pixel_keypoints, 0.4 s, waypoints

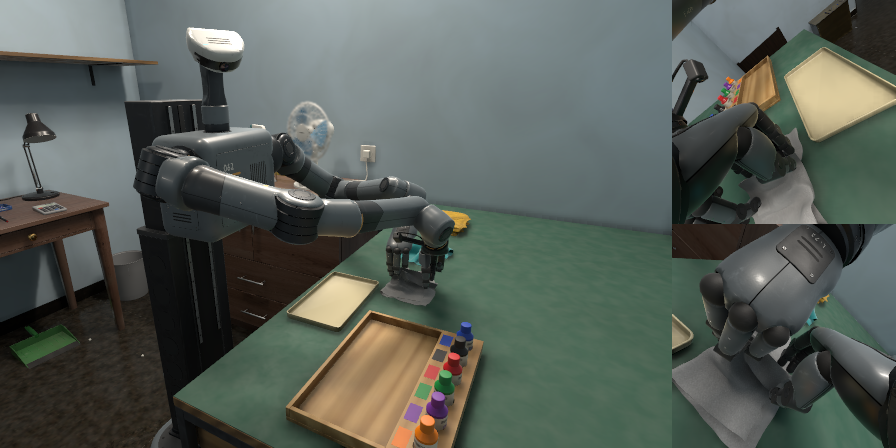R 252 152 1084, 1 95 32, 31 -31 90, 34, tips 17 21 123, 26 72 124, 6 72 124, -13 40 66. L 164 133 1103, -1 95 32, 33 -30 89, 1, tips 17 -30 124, 24 -49 124, 6 -46 123, -14 -42 56. Base. Camera 536, 0 -95 -33

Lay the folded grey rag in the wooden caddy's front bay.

R592529505t500499500i500500500m500500500r500500500 L559509500557567497556570503t502481494i499508497m500507496r500500500 B500500500
